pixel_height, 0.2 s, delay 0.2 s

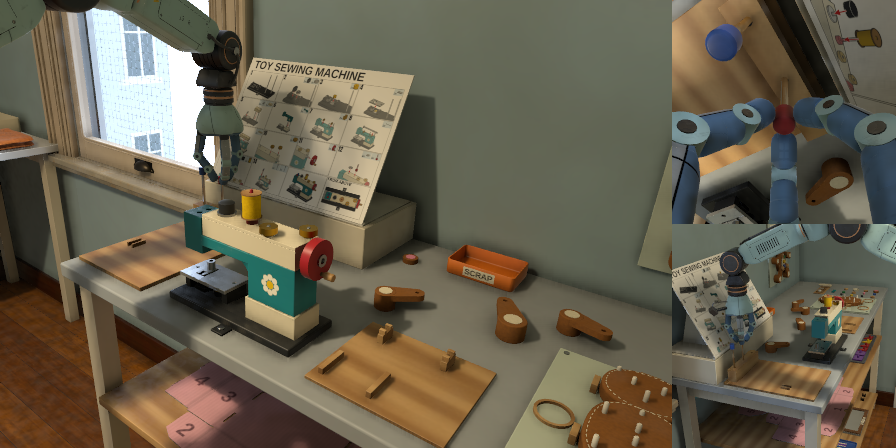R -226 318 1050, 0 100 -1, 99 0 -10, 16, tips 0 -15 147, 14 8 147, -14 8 147. Base. Camera 435, 2 37 93, 100 -5 0

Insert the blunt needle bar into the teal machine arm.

R221175118500500500484t500512494i484491491m515491491 B500500500
